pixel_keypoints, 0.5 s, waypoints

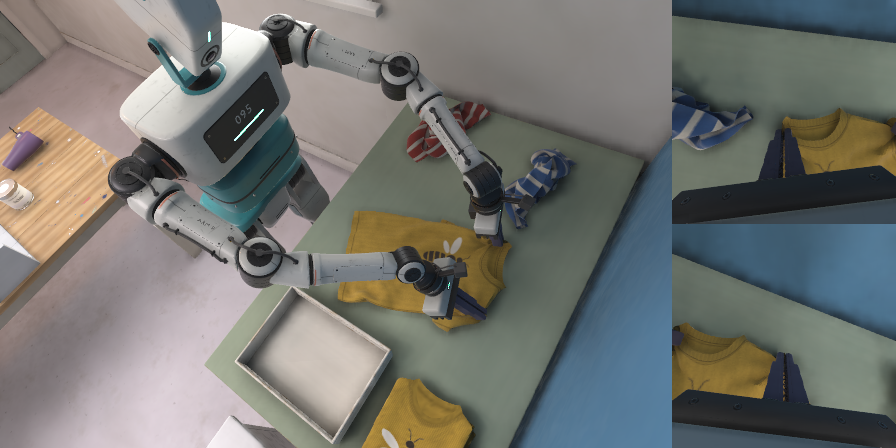R 340 211 945, 74 49 46, -31 85 -42, 3. L 417 41 1025, 43 52 74, -31 85 -42, 4. Base. Camera 1004, -20 -49 -85

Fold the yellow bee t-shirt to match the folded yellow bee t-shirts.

R611600499643620503639643496 L653485500659532497660512503 B500500500
